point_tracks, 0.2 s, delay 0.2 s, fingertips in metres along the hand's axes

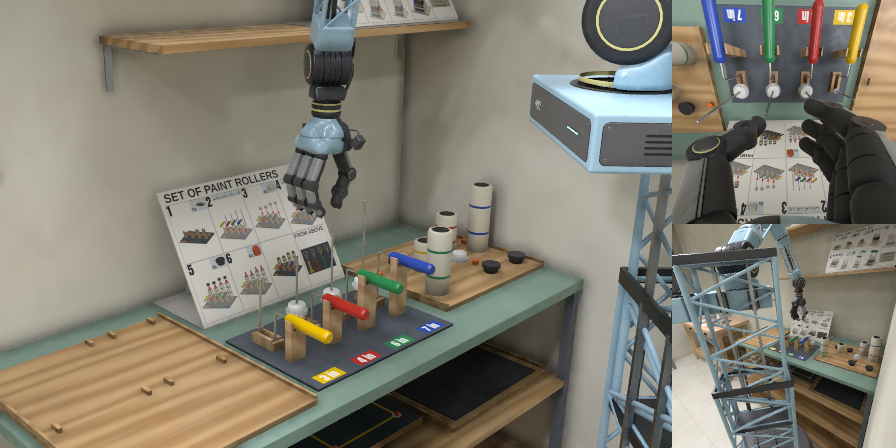R -26 -48 1680, -3 96 29, -73 18 -66, 48, tips 0 -37 176, 30 34 178, 0 35 178, -30 34 178. Base. Camera 750, 1 -95 -32
0: (324.3, 142.4, 1.645)
1: (334.6, 197.2, 1.703)
2: (310.0, 202.4, 1.658)
3 thumb: (0.000, -0.037, 0.176)
4 index: (0.030, 0.034, 0.178)
5 middle: (0.000, 0.035, 0.178)
6 ring: (-0.030, 0.034, 0.178)
base: (0.000, 0.000, 0.000)

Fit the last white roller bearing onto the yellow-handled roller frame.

0: (359.2, 122.6, 1.696)
1: (368.1, 175.9, 1.756)
2: (343.8, 180.4, 1.715)
5 middle: (0.000, 0.034, 0.178)
